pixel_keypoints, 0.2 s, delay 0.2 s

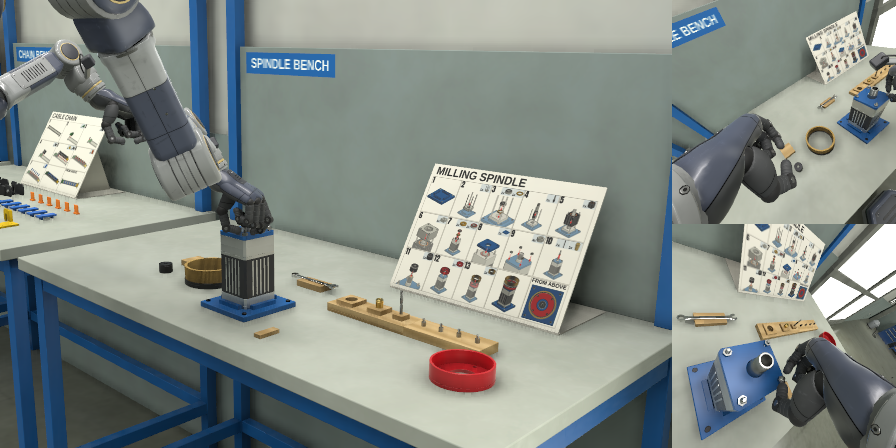R -178 25 1558, -1 98 21, 100 3 -9, 6, tips 17 31 106, 18 62 108, 7 43 73, -10 41 65, -22 39 59. L -462 -174 1779, 17 98 -7, -86 11 -50, 8, tips 18 -30 106, 18 -64 108, 6 -43 74, -10 -40 66, -21 -39 59. Base. Camera 1382, 1 -98 -22

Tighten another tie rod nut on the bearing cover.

R408429501400517501417519501t500500499i500500500m500500501r500499501l501500501 L287306501287384500303382502t500500500i499500500m500500500r500500499l500500500 B500500500
